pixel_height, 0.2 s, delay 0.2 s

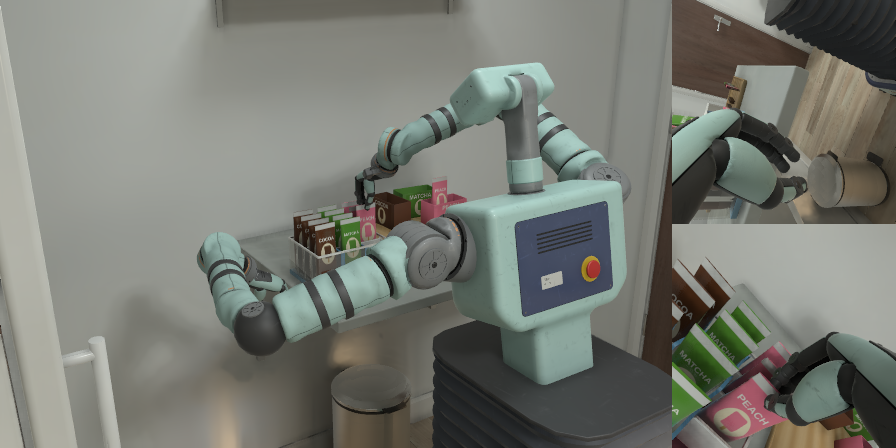R 59 523 1623, -4 100 8, -52 -9 85, 0, tips 13 33 104, 19 45 105, 6 44 105. L -157 681 1389, -2 93 36, -96 8 -27, 13, tips 12 -27 104, 21 -53 105, 5 -52 105. Base. Camera 701, -1 33 94, 100 2 0

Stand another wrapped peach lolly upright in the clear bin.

R365207171500500500500t501513495i499495498m498494497 L271307021500500500501t500500500i500500500m500500500 B500500500
